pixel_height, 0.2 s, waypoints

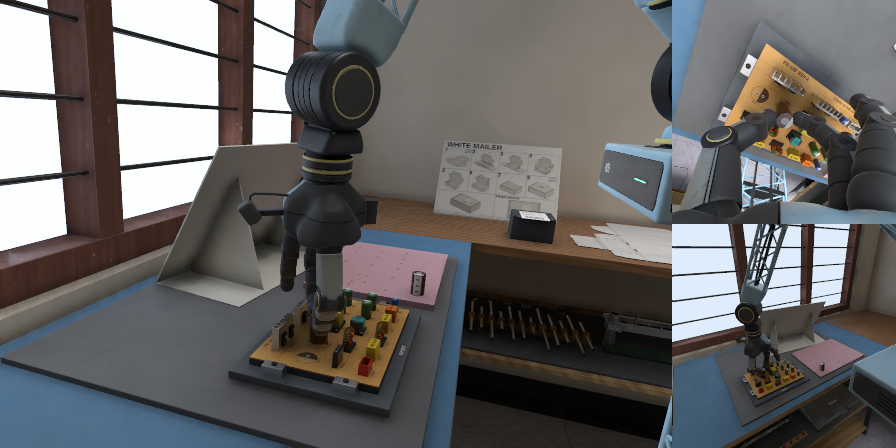R -9 247 546, -1 100 9, -22 -9 97, 18, tips 0 -21 175, 30 94 176, 0 20 177, -30 94 176. Base. Camera 330, 1 23 97, 100 -6 0

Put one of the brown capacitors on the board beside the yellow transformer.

R318315074500500500485t500517493i500500500m500471488r500500500 B500500500
